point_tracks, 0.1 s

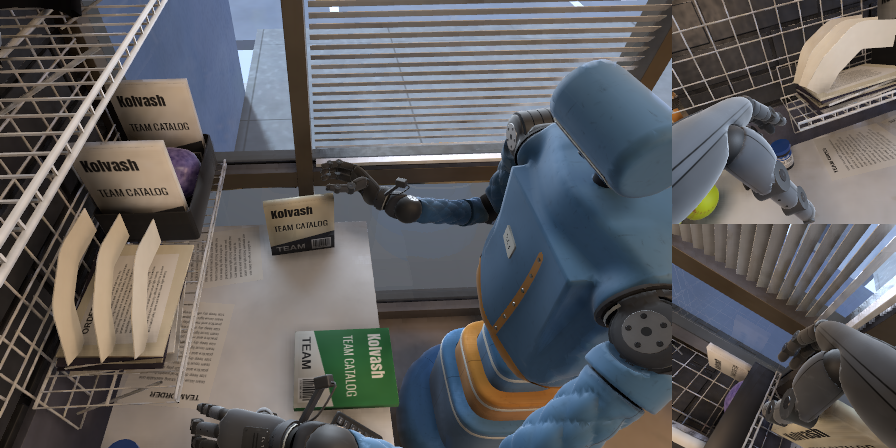R -18 -120 1105, -97 3 -24, -18 -73 66, 56, tips 17 11 123, 27 83 125, 6 84 124, -16 84 121. L -166 325 712, -32 27 91, 94 16 29, 96, tips 17 13 122, 29 -106 123, 6 -107 125, -18 -107 121. Camera 1758, 0 -67 -74
0: (371.7, 176.9, 1.134)
1: (330.5, 186.7, 1.080)
2: (325.5, 167.5, 1.130)
3: (0.017, 0.011, 0.123)
4: (0.027, 0.083, 0.125)
5: (0.006, 0.084, 0.124)
6: (-0.016, 0.084, 0.121)
10: (245.8, 428.2, 0.603)
11: (270.5, 417.4, 0.729)
12: (200.6, 415.3, 0.696)
13: (0.017, 0.013, 0.122)
14: (0.029, -0.106, 0.123)
15: (0.006, -0.107, 0.125)
16: (-0.018, -0.107, 0.121)

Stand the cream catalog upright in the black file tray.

0: (372.5, 178.0, 1.136)
1: (331.4, 189.0, 1.084)
2: (326.2, 169.7, 1.134)
3: (0.017, 0.010, 0.123)
10: (245.6, 428.3, 0.604)
11: (270.4, 417.4, 0.729)
12: (200.5, 415.3, 0.696)
